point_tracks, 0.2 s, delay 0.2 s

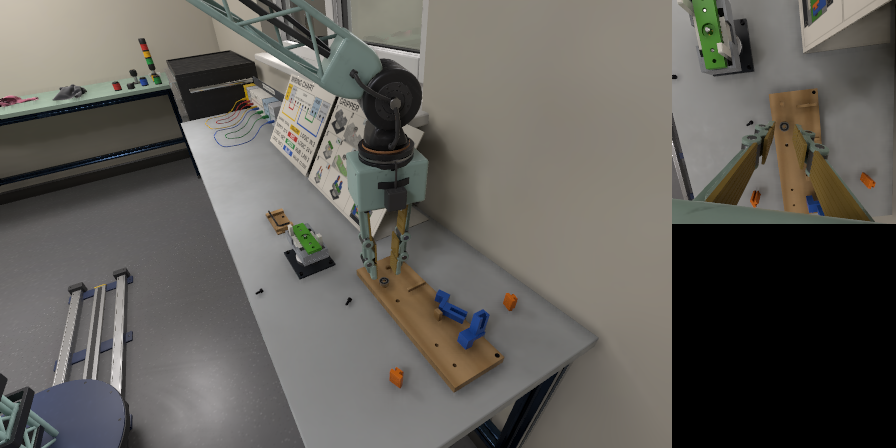R 99 82 689, 7 81 58, 97 -18 13, 37. Base. Camera 557, -8 -81 -58
0: (383.8, 214.8, 0.618)
1: (369.9, 265.3, 0.685)
2: (396.2, 259.9, 0.692)
base: (0.000, 0.000, 0.000)

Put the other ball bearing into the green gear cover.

0: (383.3, 215.7, 0.620)
1: (370.1, 266.1, 0.687)
2: (396.3, 260.5, 0.693)
